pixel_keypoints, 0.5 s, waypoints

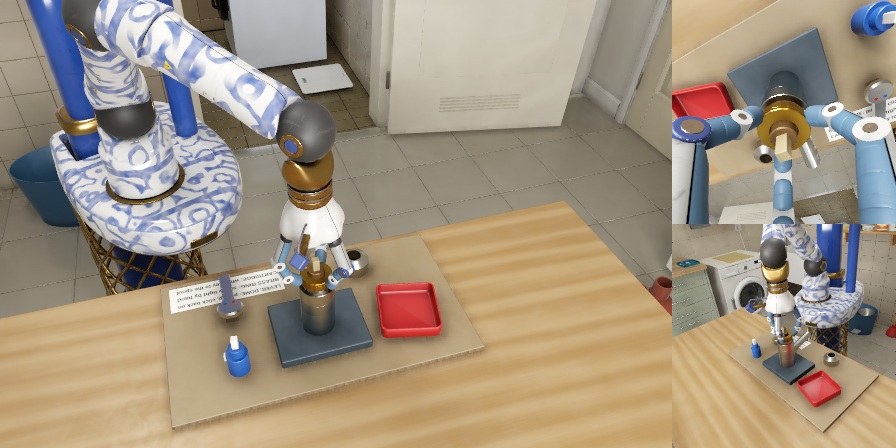R -30 73 869, 3 74 68, -78 -41 47, 42, tips 0 -29 145, 25 15 145, -26 14 146. Camera 781, -1 -75 -67

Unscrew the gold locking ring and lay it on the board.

R475481500484594489474546512t500498500i504502500m497502500
